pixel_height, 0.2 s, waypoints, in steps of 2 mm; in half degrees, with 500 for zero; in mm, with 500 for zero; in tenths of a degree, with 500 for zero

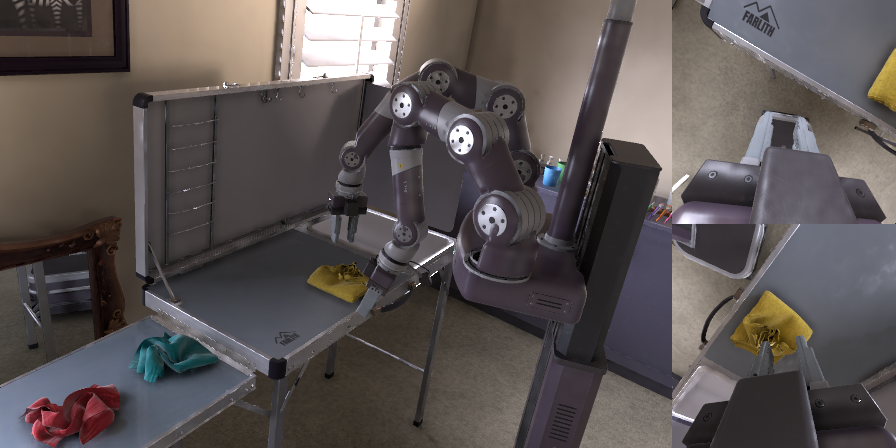R 86 618 1441, 0 100 1, -96 0 -29, 32. L 146 694 1221, -32 94 9, 30 1 95, 30. Base. Camera 1580, 4 37 93, 99 -11 0

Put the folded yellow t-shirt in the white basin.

R340236480500495500500 L364302443501503499500
